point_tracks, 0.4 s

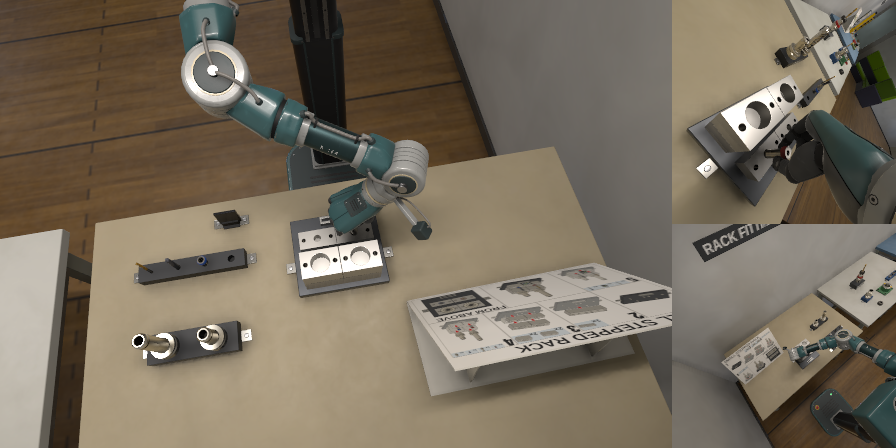R 34 3 832, 4 17 98, -90 44 -4, 3, tips 16 34 123, 16 58 124, 7 45 63, -10 43 55, -22 42 51. Base. Camera 869, -5 -37 -93
0: (351.2, 213.0, 0.714)
1: (355.8, 221.9, 0.832)
2: (346.1, 226.6, 0.831)
3: (0.016, 0.034, 0.123)
4: (0.016, 0.058, 0.124)
5: (0.007, 0.045, 0.063)
6: (-0.010, 0.043, 0.055)
7: (-0.022, 0.042, 0.051)
base: (0.000, 0.000, 0.000)

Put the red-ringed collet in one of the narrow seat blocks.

0: (350.7, 213.9, 0.720)
1: (354.6, 222.8, 0.838)
2: (346.1, 227.0, 0.838)
3: (0.018, 0.045, 0.120)
4: (0.018, 0.047, 0.120)
5: (0.006, 0.045, 0.063)
6: (-0.010, 0.044, 0.055)
7: (-0.021, 0.041, 0.052)
